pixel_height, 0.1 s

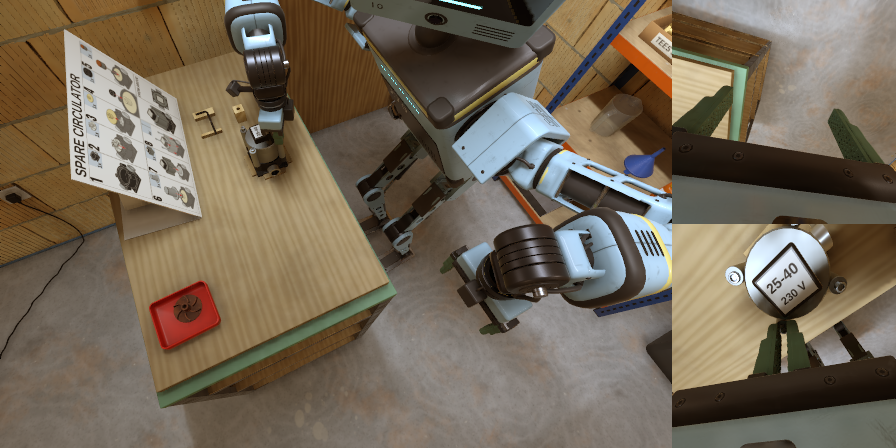R -122 692 549, 1 100 0, 3 0 100, 9. L 247 606 136, 0 100 0, 46 0 -89, 110. Base. Camera 838, 2 91 41, 100 -3 0

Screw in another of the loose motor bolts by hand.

R278136145501552500515 L465296231 B500500500
